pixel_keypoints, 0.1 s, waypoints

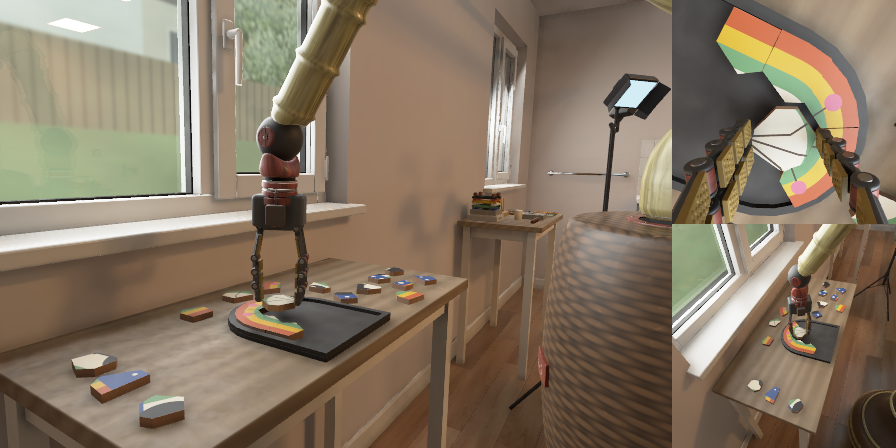R -105 124 828, -2 99 14, -100 -3 7, 61. Camera 289, 2 -99 -13

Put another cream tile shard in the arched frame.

R442512501462608501422606501
